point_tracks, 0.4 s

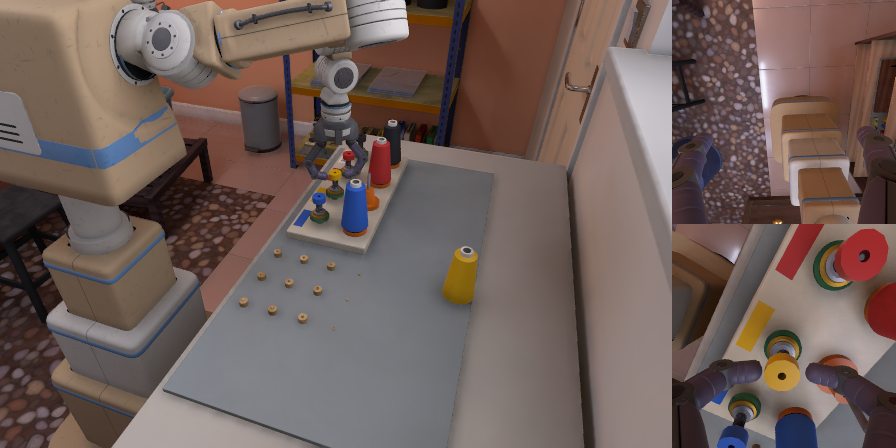R -1 -98 1032, 0 80 60, 99 -9 13, 34, tips 0 -26 130, 0 25 130. L -480 -426 1271, 0 80 60, 94 21 -27, 126, tips 0 75 146, 0 -74 147. Base. Camera 1480, 0 -80 -60
0: (334.9, 127.5, 0.960)
1: (322.4, 179.0, 1.029)
2: (346.9, 177.1, 1.036)
3: (0.000, -0.026, 0.130)
4: (0.000, 0.025, 0.130)
10: (146.0, 17.8, 1.199)
11: (179.8, 68.2, 1.251)
12: (134.4, 62.0, 1.291)
13: (0.000, 0.075, 0.146)
14: (0.000, -0.074, 0.147)
base: (0.000, 0.000, 0.000)

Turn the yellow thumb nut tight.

0: (335.1, 127.3, 0.960)
1: (324.6, 178.4, 1.030)
2: (344.8, 177.2, 1.034)
3: (0.000, -0.025, 0.130)
4: (0.000, 0.017, 0.130)
10: (145.9, 17.9, 1.199)
11: (179.7, 68.2, 1.251)
12: (134.3, 62.0, 1.291)
